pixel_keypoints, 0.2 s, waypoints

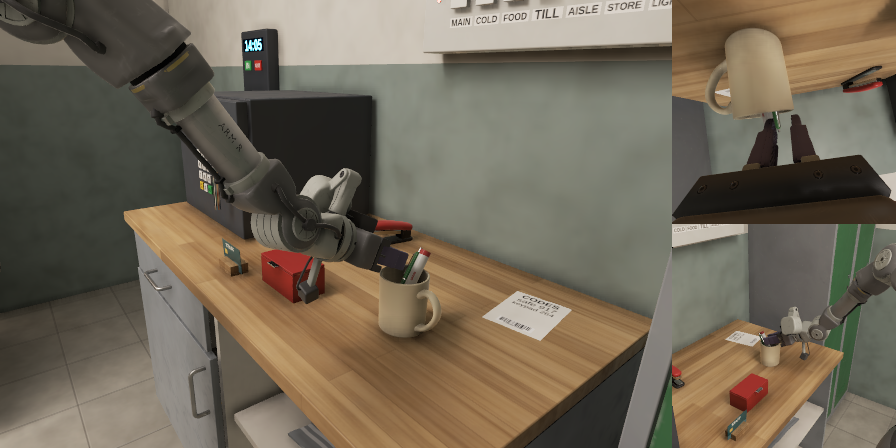R 89 53 712, 68 24 69, -65 -25 72, 22. Camera 398, 1 -95 -32

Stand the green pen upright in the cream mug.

R469483410547527396509505443
